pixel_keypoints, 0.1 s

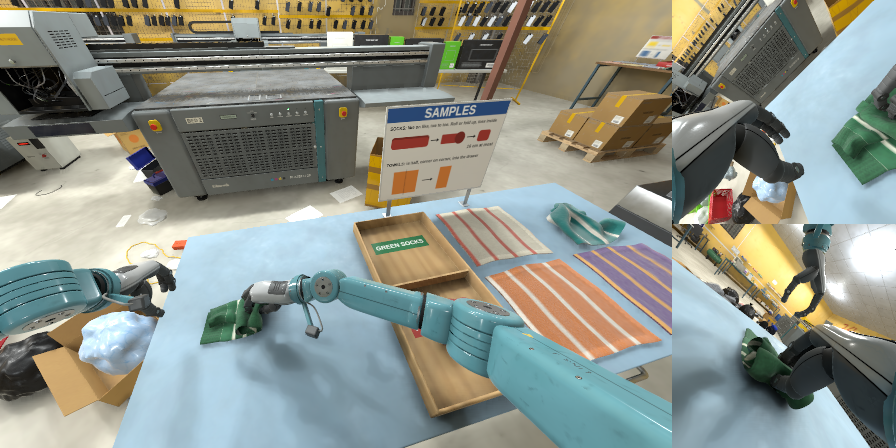R -201 215 567, -50 61 62, -86 -44 -26, 8, tips 15 35 123, 23 58 126, 4 59 126. L -372 161 484, 0 74 67, 22 65 -72, 45, tips 15 -17 124, 21 -76 125, 4 -77 125. Base. Head 0 42. Camera 1384, 0 -74 -67

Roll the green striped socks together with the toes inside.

R436597505425629503417624507t505531485i497473487m500485493 L294558501322632495334589505t500500500i500500500m500500500 B500500500 E501499
